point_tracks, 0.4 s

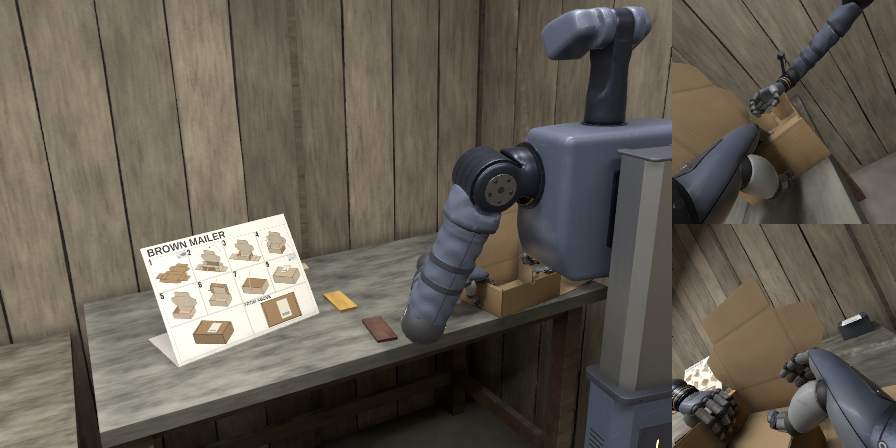R 576 113 1695, -92 34 -18, -35 -58 73, 49, tips 14 15 124, 21 78 125, 4 79 125, -12 78 121, -28 82 109. L 407 212 1606, 37 81 45, -79 53 -31, 15, tips 15 -36 123, 21 -66 125, 4 -67 124, -12 -66 121, -27 -71 109. Base. Camera 1522, -4 -95 -30
0: (567.1, 247.5, 1.716)
1: (539.2, 269.2, 1.670)
2: (525.1, 254.3, 1.720)
3: (0.014, 0.015, 0.124)
4: (0.021, 0.078, 0.125)
5: (0.004, 0.079, 0.125)
6: (-0.012, 0.078, 0.121)
7: (-0.028, 0.082, 0.109)
10: (470.4, 265.9, 1.552)
11: (477.6, 303.4, 1.600)
12: (486.6, 296.1, 1.611)
13: (0.015, -0.036, 0.123)
14: (0.021, -0.066, 0.125)
15: (0.004, -0.067, 0.124)
16: (-0.012, -0.066, 0.121)
17: (-0.027, -0.071, 0.109)
base: (0.000, 0.000, 0.000)

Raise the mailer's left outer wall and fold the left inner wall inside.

0: (566.1, 251.3, 1.720)
1: (538.9, 273.0, 1.671)
2: (524.2, 258.4, 1.724)
3: (0.013, 0.014, 0.124)
5: (0.004, 0.080, 0.125)
6: (-0.017, 0.074, 0.120)
7: (-0.028, 0.078, 0.110)
10: (476.0, 263.4, 1.562)
11: (479.3, 302.4, 1.605)
12: (484.7, 299.2, 1.613)
13: (0.019, -0.066, 0.110)
14: (0.021, -0.056, 0.122)
15: (0.004, -0.061, 0.123)
16: (-0.012, -0.063, 0.121)
17: (-0.027, -0.066, 0.109)
base: (0.000, 0.000, 0.001)
